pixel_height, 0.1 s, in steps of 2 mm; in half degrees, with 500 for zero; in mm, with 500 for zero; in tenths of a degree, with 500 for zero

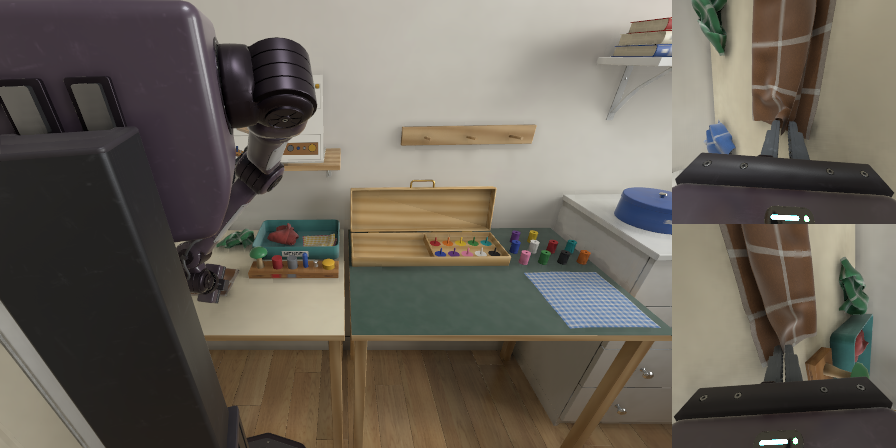R -382 659 794, 1 70 71, 14 -71 69, 3. L -629 659 811, 14 71 69, -2 70 -71, 12. Base. Camera 1482, -1 48 88, 100 2 0

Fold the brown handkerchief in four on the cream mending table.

R224284413500500500514 L152282413500500500508 B500500500
